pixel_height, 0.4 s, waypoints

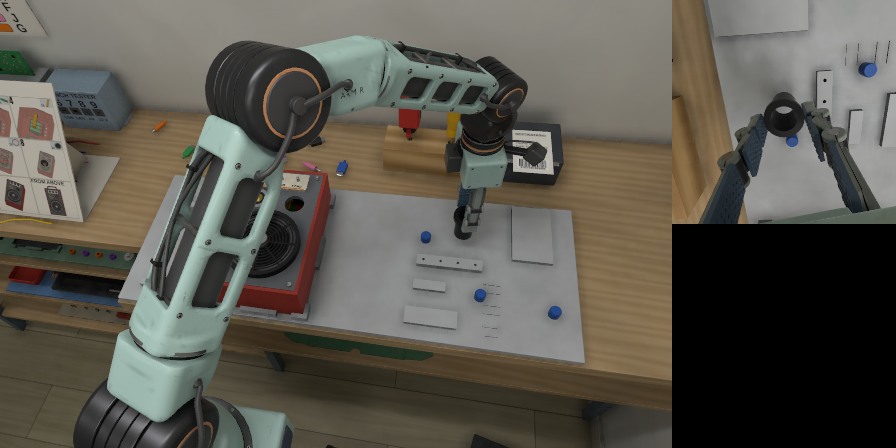R 171 752 535, 0 100 0, 2 0 -100, 45. Base. Camera 862, -7 82 57, 100 9 0

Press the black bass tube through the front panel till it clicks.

R418187167499462501491 B500500500
